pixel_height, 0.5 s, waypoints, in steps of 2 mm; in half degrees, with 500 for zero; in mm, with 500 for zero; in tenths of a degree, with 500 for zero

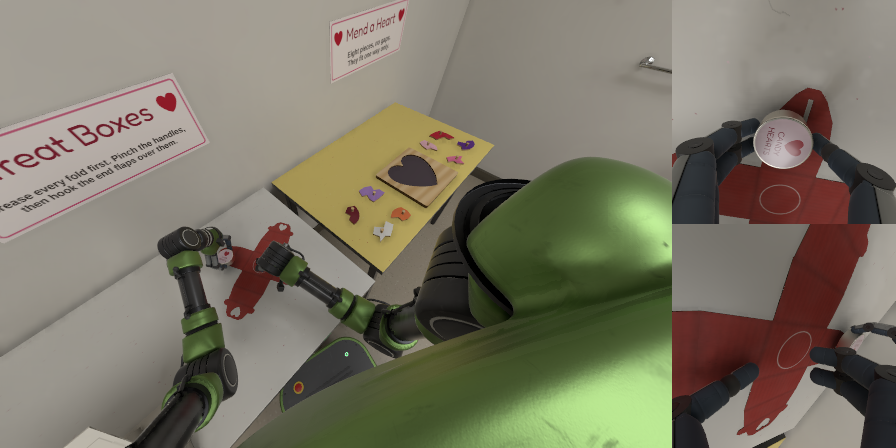R -233 758 331, -59 77 25, -81 -56 -18, 49, tips 0 -33 133, 12 33 135, -12 33 134. L -410 755 371, 0 100 0, 17 0 98, 53, tips 0 36 145, 12 -34 147, -12 -34 147. Base. Camera 1570, 0 82 57, 100 0 0

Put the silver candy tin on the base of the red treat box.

R276269405485556531494t500504497i500497497m500496497 L255260406500495500485t500492499i500507499m500508499 B500500500
